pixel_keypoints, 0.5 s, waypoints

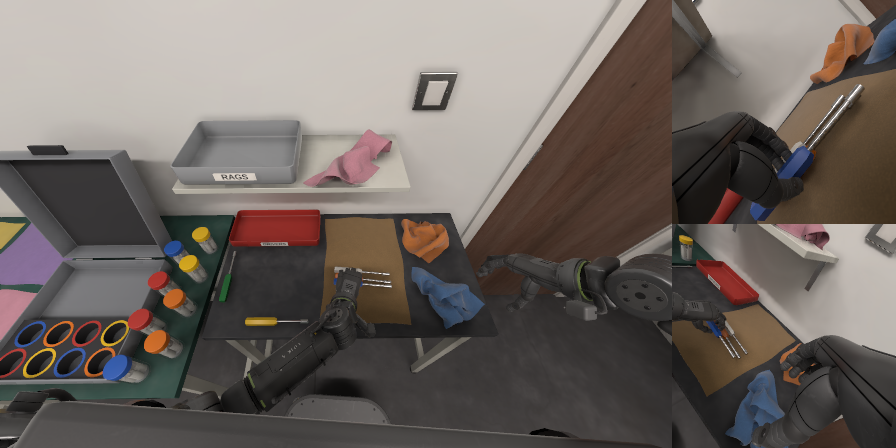R 319 129 493, -22 68 70, -34 -73 60, 64, tips 13 1 104, 18 78 105, 3 78 105, -10 78 102, -24 79 90. L 49 174 730, 2 20 98, -30 94 -19, 16, tips 13 -24 104, 17 -54 105, 3 -52 105, -10 -49 103, -23 -50 92. Base. Camera 708, 0 -63 -78

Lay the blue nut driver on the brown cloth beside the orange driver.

R707541500676626496643566503t500500500i500500500m500501500r500500500 L518589504515592505516581502t500499499i500500499m500500500l500500500 B500500500
